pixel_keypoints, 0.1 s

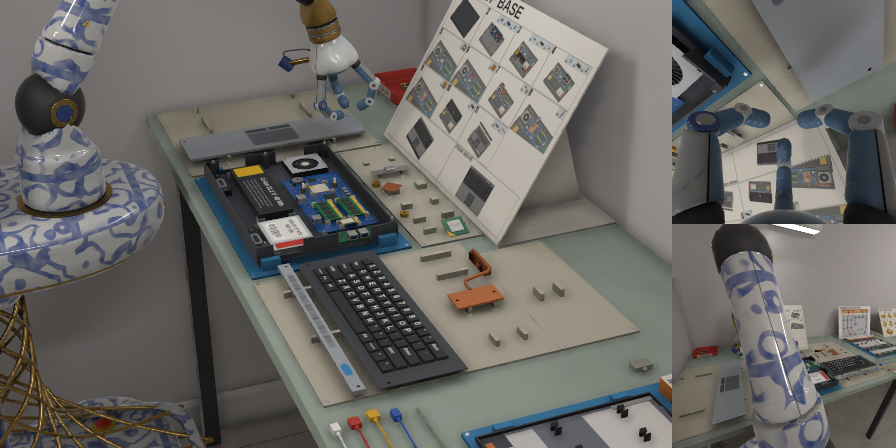R 25 -207 2065, 29 84 46, 66 -52 54, 33, tips 0 -25 133, 21 12 132, -21 12 133. Base. Camera 832, -3 -89 -46

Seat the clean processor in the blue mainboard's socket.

R506256477510355478530340476i499500500m500500500
